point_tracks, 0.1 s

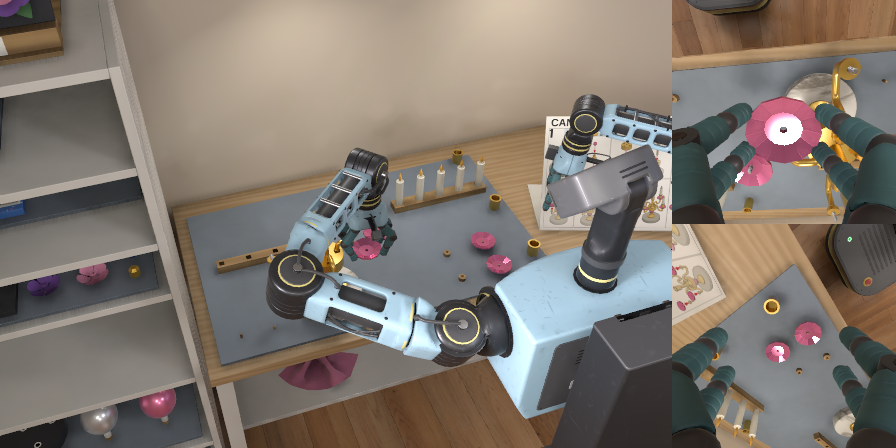R 513 -71 1599, -7 71 70, -32 65 -69, 88, tips 19 -52 131, 19 52 132, -19 51 131, -19 -52 132. L 66 50 1485, 3 71 70, -98 17 -13, 48, tips 19 32 130, 19 -33 131, -19 -33 131, -19 32 131. Base. Camera 1285, -3 -73 -68
0: (571.9, 151.6, 1.516)
1: (558.1, 178.3, 1.637)
2: (553.7, 207.0, 1.561)
3: (0.019, -0.052, 0.131)
4: (0.019, 0.052, 0.132)
5: (-0.019, 0.051, 0.131)
6: (-0.019, -0.052, 0.132)
10: (365.4, 205.2, 1.402)
11: (350.1, 248.8, 1.481)
12: (380.9, 243.2, 1.490)
13: (0.019, 0.032, 0.130)
14: (0.019, -0.033, 0.131)
15: (-0.019, -0.033, 0.131)
16: (-0.019, 0.032, 0.131)
base: (0.000, 0.000, 0.000)

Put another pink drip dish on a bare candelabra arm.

0: (571.9, 151.6, 1.515)
1: (558.1, 178.2, 1.637)
2: (553.7, 207.1, 1.561)
4: (0.019, 0.053, 0.131)
5: (-0.019, 0.052, 0.131)
10: (340.1, 216.2, 1.389)
11: (328.8, 259.7, 1.467)
12: (352.8, 254.1, 1.478)
13: (0.019, 0.023, 0.128)
14: (0.019, -0.016, 0.128)
15: (-0.019, -0.017, 0.127)
16: (-0.019, 0.017, 0.127)
